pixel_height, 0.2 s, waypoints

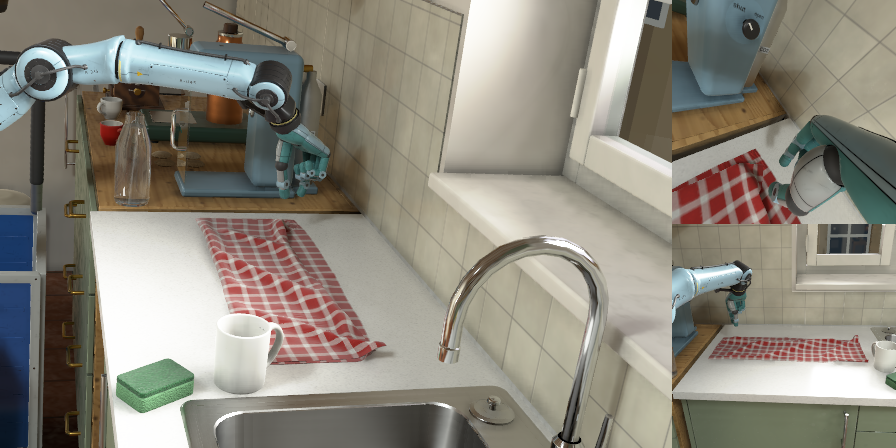R -20 617 1894, -3 100 -5, 70 6 71, 14, tips 18 33 148, 18 78 149, 7 51 88, -12 48 79, -25 46 71. Camera 711, 4 34 94, 99 -11 0

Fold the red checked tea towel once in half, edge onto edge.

R295189090500489501501t500500500i501500500m500500500r500500500l499500500
